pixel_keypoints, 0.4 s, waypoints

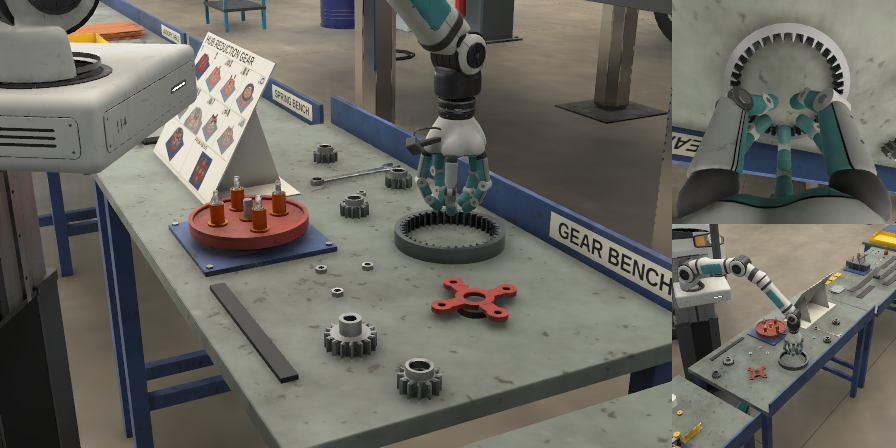R 196 -37 1474, 1 93 37, 22 -36 91, 33, tips 0 -24 147, 24 -7 146, 14 20 146, -14 20 146, -23 -8 146. Base. Camera 584, -2 -93 -37

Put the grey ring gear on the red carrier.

R618368501614479502617462501t500500500i500500500m500500500r500500500l500500500 B500500500
